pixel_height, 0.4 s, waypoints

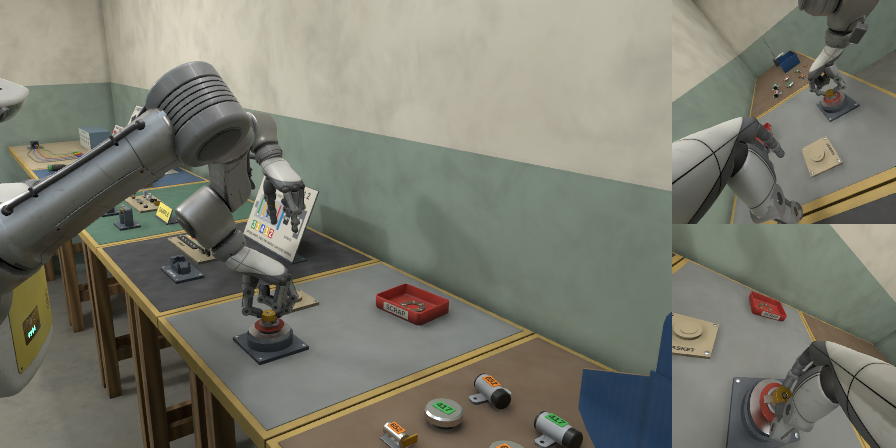R -131 495 1039, -1 100 1, 100 1 1, 11, tips 17 32 122, 18 70 123, 7 48 68, -11 46 61. L -125 398 1329, 2 100 -2, -67 2 74, 45, tips 12 -9 134, 16 -92 135, 7 -47 80, -11 -43 71. Base. Camera 556, 0 29 96, 100 1 0

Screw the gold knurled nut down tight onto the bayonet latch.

R268316060499606499489t501511497i502488496m500500500r500502500 L282222158500500500501t500500500i500500500m500500500r500500500 B500500500
